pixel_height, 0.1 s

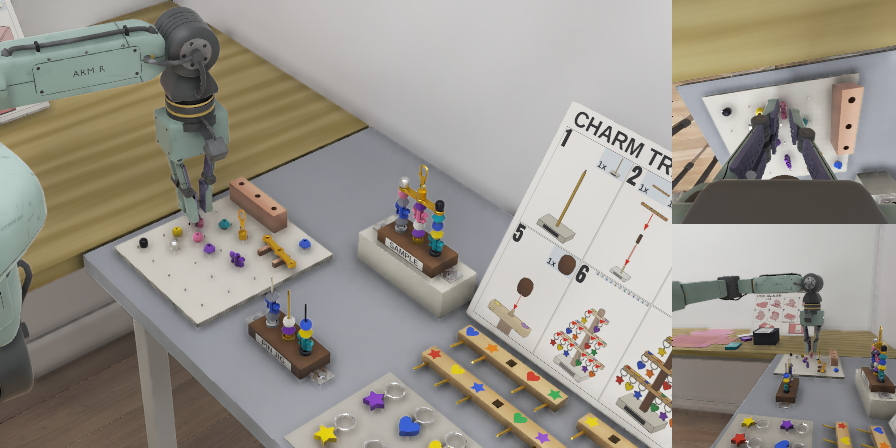R -170 885 1205, 0 100 0, 86 0 52, 13. Base. Camera 935, 2 61 79, 100 -2 0

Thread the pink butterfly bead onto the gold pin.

R196202048500500500500 B500500500
